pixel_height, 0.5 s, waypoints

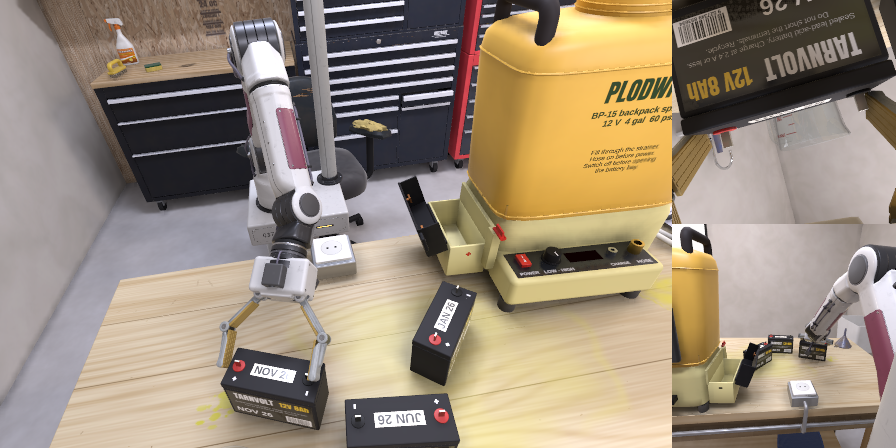R -145 526 309, -16 48 -86, 97 -7 -23, 138. Camera 635, -4 62 79, 100 7 0

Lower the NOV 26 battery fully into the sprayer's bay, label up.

R284308188498470499486
